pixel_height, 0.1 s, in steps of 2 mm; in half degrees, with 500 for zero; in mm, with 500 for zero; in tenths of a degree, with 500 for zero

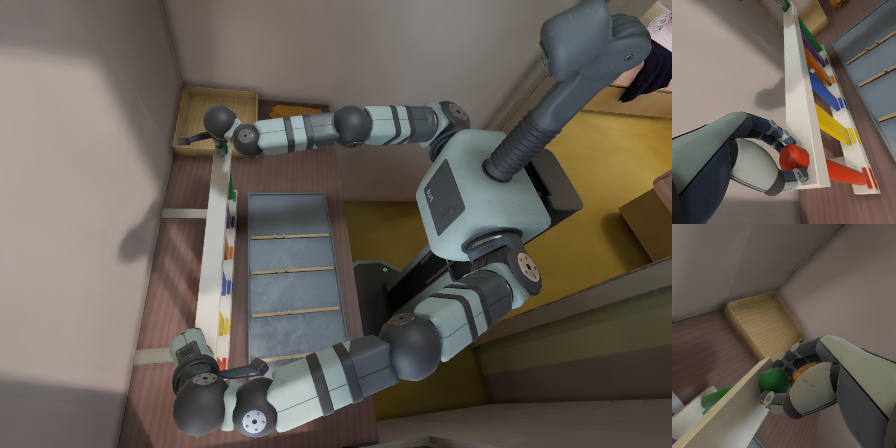R -189 671 617, 0 100 0, -24 0 97, 27, tips 13 20 104, 21 59 106, 5 59 106, -8 36 47. L -129 670 95, 0 100 0, 59 0 -81, 27, tips 12 -19 104, 20 -58 106, 5 -59 105, -8 -36 46. Base. Camera 1727, 16 84 51, 98 -19 0

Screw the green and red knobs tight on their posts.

R221147527500497500501t500499500i499500500m501499500r500500500 L201353528500498500501t500500500i500499500m500499500r500500500 B500500500
